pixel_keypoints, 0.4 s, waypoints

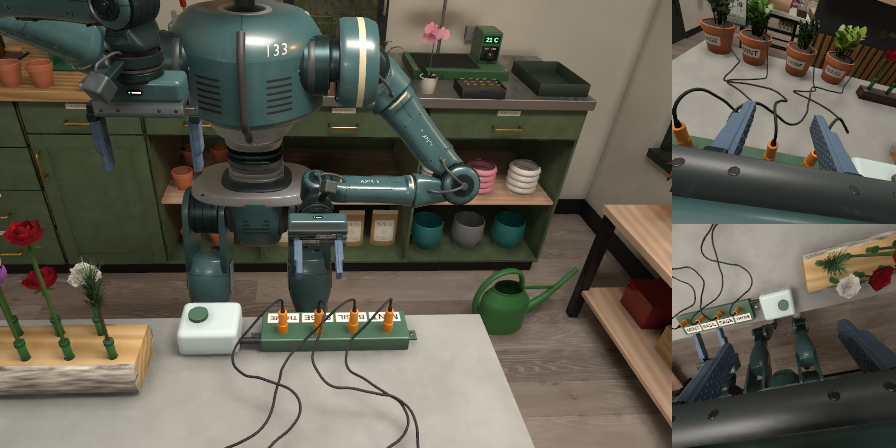R -252 -87 703, -4 83 56, -100 0 -7, 110. L -30 84 912, 6 76 -65, -100 0 -8, 60. Base. Camera 1562, 4 -83 -56

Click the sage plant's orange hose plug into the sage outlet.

done
